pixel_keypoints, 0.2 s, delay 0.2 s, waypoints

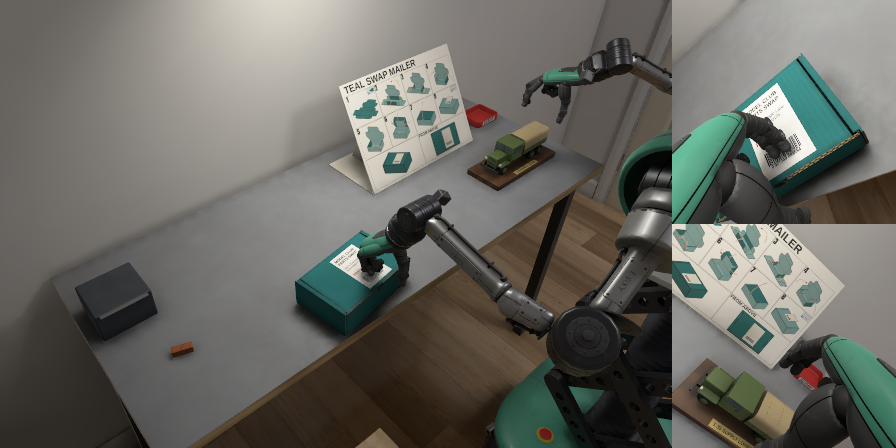R 531 -293 1412, -10 68 72, -70 -56 43, 81, tips 15 -1 125, 23 95 126, 6 95 126, -10 40 66, -21 39 60. L 107 105 1151, 14 83 55, 74 28 -61, 59, tips 15 -10 125, 23 -83 125, 7 -84 125, -10 -40 66, -21 -39 59. Base. Camera 919, 0 -76 -65

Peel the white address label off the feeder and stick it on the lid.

R722265500722341500687314500t500500500i500500500m500500500r500500499l501500500 L546468463571555459533531471t500510500i500489500m500491500r500500500l500500500 B500501500
